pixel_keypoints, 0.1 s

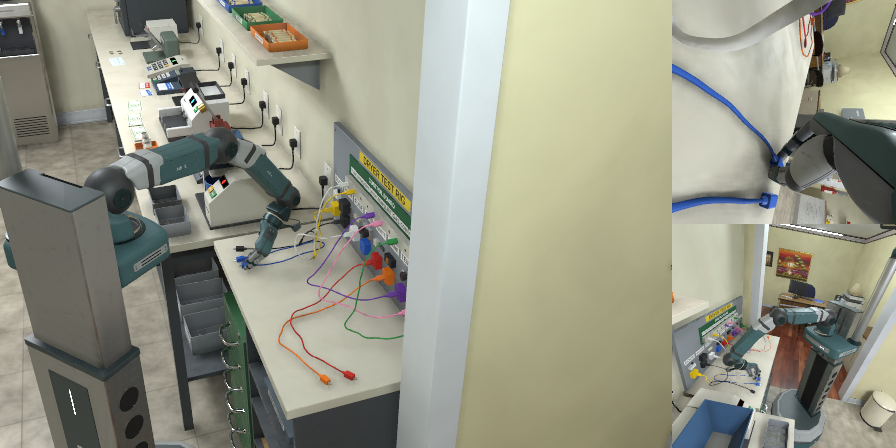R -268 121 2152, -65 66 38, 1 50 -87, 3, tips 15 33 124, 16 60 125, 7 43 70. Base. Camera 2007, 0 -87 -50

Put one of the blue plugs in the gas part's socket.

R435517499412555497411558501t502520492i503480492m500500498 B500500500
